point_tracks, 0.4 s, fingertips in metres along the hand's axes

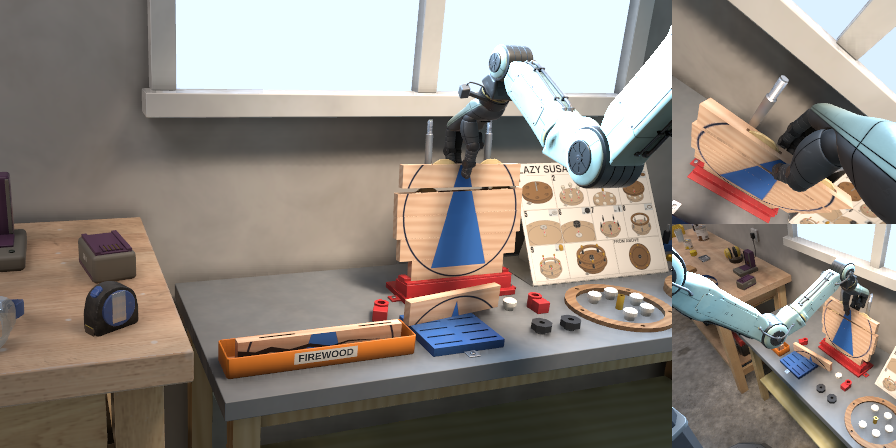R 277 -120 1583, -4 98 21, -37 -21 91, 13, tips 19 39 148, 30 71 150, 8 71 149, -14 52 67. Base. Camera 638, 6 -95 -31
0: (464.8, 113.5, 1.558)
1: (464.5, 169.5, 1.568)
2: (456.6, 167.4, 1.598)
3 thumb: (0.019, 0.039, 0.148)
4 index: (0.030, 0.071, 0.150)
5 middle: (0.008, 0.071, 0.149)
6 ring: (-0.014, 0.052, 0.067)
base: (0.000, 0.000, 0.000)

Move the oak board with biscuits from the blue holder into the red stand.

0: (464.6, 117.9, 1.561)
1: (462.6, 173.4, 1.577)
2: (457.9, 172.0, 1.595)
3 thumb: (0.021, 0.065, 0.138)
4 index: (0.028, 0.056, 0.145)
5 middle: (0.007, 0.059, 0.144)
